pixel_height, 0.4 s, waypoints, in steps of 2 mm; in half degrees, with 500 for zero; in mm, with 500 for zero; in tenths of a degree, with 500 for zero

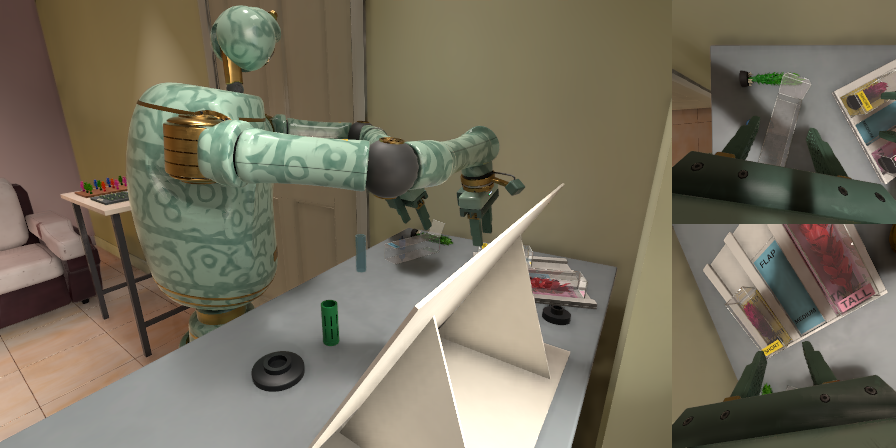R 328 291 801, 20 97 14, -63 24 -74, 51. L 195 284 904, 41 88 25, 54 -1 -84, 65. Base. Camera 1178, -1 30 95, 100 4 0

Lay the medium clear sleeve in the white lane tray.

R475233441509507507500 L417227436511507484500
